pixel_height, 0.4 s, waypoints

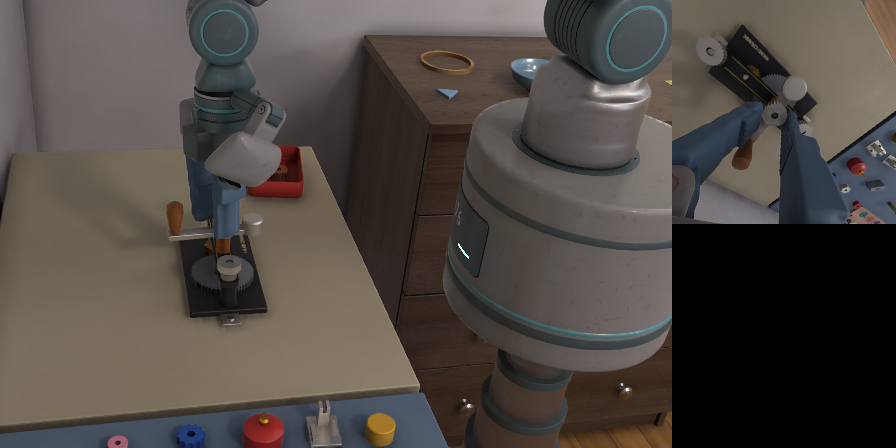R -83 554 877, 4 100 -5, 65 -7 -75, 27. Base. Camera 652, 5 52 85, 100 -10 0

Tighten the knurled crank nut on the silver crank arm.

R213221098500600500491 B500500500
